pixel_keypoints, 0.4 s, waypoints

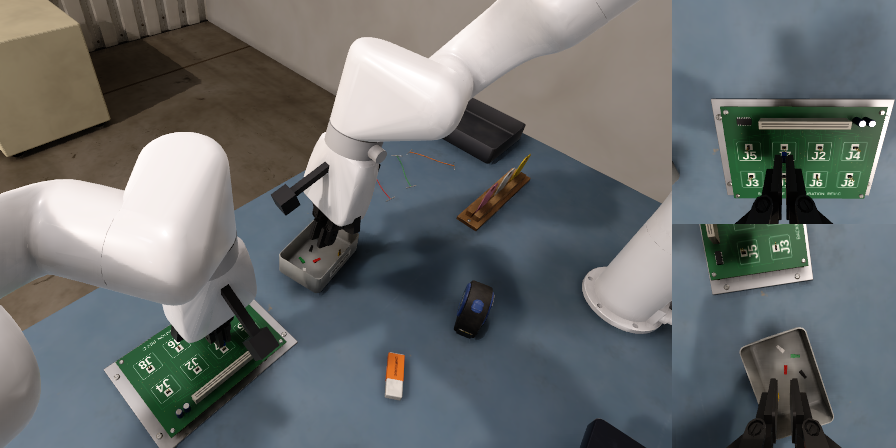R -17 8 672, -25 75 61, -61 -62 50, 12. L -153 133 563, -9 69 72, -69 48 -54, 3. Camera 572, 9 -69 -72

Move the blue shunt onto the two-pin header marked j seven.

L370574512375664512387651508
